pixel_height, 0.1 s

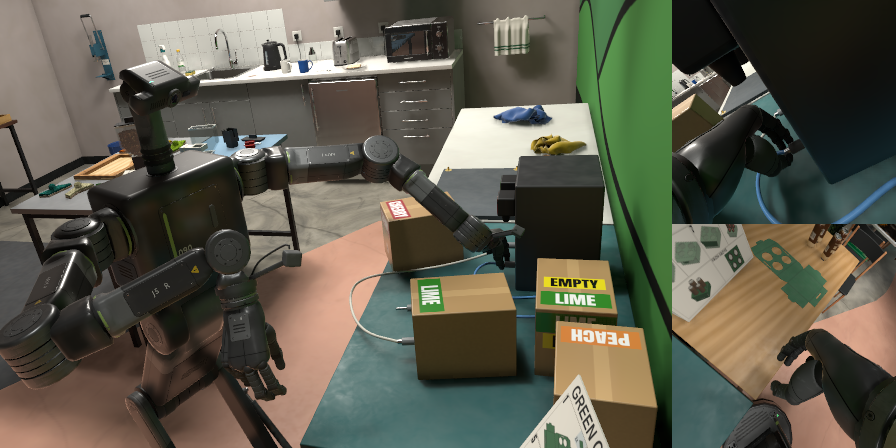R -174 601 751, 21 94 27, -8 30 -95, 32, tips 15 23 124, 24 71 125, 7 70 125, -10 40 66, -21 39 59. L 351 799 1379, 29 95 16, -33 25 -91, 8, tips 11 -32 124, 23 -56 126, 5 -54 126, -10 -42 56, -22 -41 51. Base. Camera 857, -5 42 91, 99 13 0

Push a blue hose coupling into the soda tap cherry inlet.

R277375255500500500499t500500500i500500500m500500500r500500500l500500500 L503260057500500500492t505483495i499508497m500510495r500500500l500500500 B500500500
